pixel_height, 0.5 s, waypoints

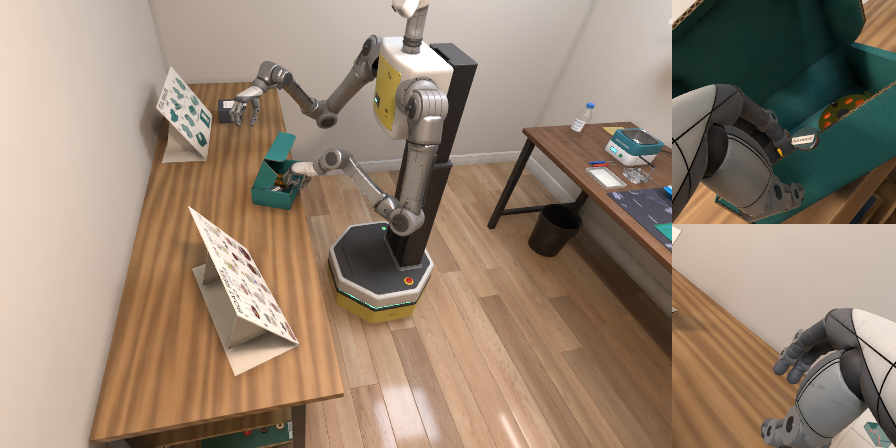R -319 787 1393, -10 92 -38, -75 -32 -57, 45, tips 14 20 134, 26 81 136, 7 81 135, -11 43 71. L -107 956 1216, -27 96 5, 95 27 -17, 24, tips 15 -31 134, 25 -70 135, 7 -71 135, -11 -44 71. Base. Camera 1022, 4 69 72, 100 -6 0

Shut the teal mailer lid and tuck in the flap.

R244122235500500500501t500500500i500500500m500501500r501500500 L294185066500500500487t501494500i500505501m500509500r500500500 B500500500
